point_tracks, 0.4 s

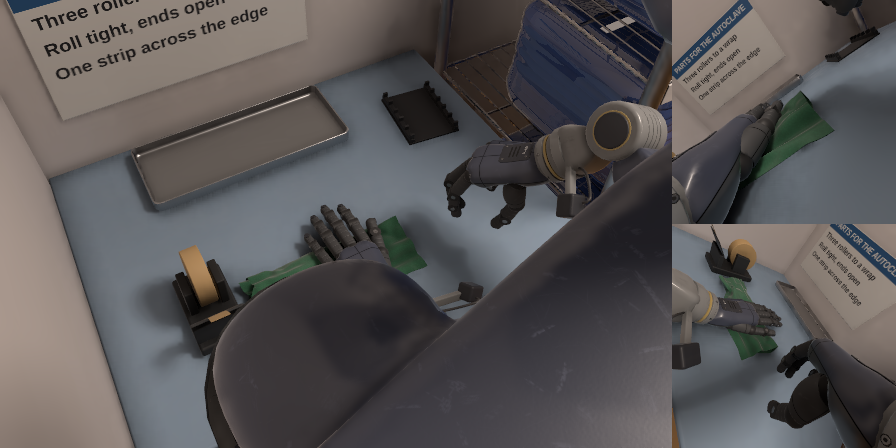R 198 -15 928, -9 58 81, -91 -38 17, 40, tips 15 19 125, 23 74 126, 7 74 125, -10 40 66, -22 39 59. L 35 74 1014, -15 17 97, 42 90 -9, 28, tips 53 -105 74, 27 -144 96, 4 -153 102, -17 -145 97, -40 -124 85. Base. Camera 1643, -3 -62 -78
0: (502.8, 154.8, 0.831)
1: (497.8, 220.2, 0.923)
2: (456.9, 203.9, 0.933)
3: (0.015, 0.019, 0.125)
4: (0.023, 0.074, 0.126)
5: (0.007, 0.074, 0.125)
6: (-0.010, 0.040, 0.066)
7: (-0.022, 0.039, 0.059)
10: (374.8, 262.3, 0.897)
11: (365.1, 286.0, 1.011)
12: (351.4, 257.0, 1.016)
13: (0.053, -0.105, 0.074)
14: (0.027, -0.144, 0.096)
15: (0.004, -0.153, 0.102)
16: (-0.017, -0.145, 0.097)
17: (-0.040, -0.124, 0.085)
base: (0.000, 0.000, 0.000)

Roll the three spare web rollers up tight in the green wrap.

0: (502.6, 154.5, 0.831)
1: (497.6, 220.0, 0.923)
2: (456.7, 203.7, 0.933)
7: (-0.021, 0.039, 0.059)
10: (374.4, 264.2, 0.900)
11: (366.3, 287.8, 1.015)
12: (352.2, 258.9, 1.020)
13: (0.055, -0.104, 0.074)
16: (-0.017, -0.144, 0.097)
17: (-0.040, -0.122, 0.084)
